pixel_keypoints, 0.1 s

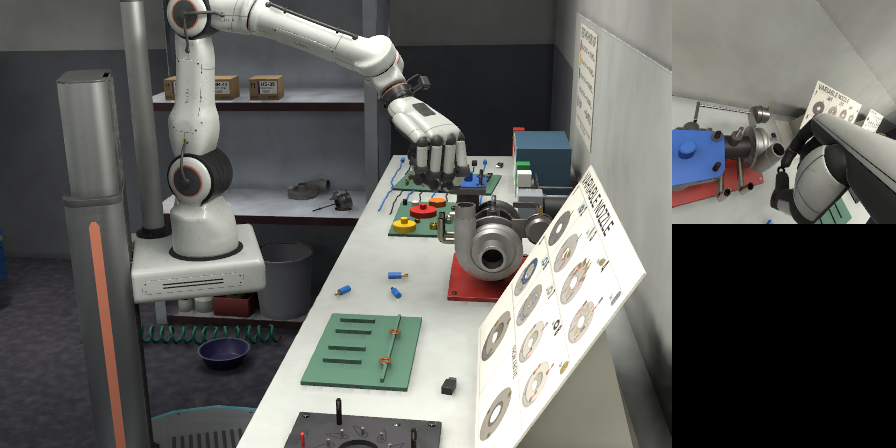R 204 -62 1621, 7 97 24, 64 14 -76, 1, tips 24 49 155, 26 80 157, 9 63 92, -14 60 82, -31 58 74. Base. Camera 1450, -3 -95 -30

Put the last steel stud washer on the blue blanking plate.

R608347530608434529613435532t501505498i501496498m500500501r500500500l501500501 B500500500
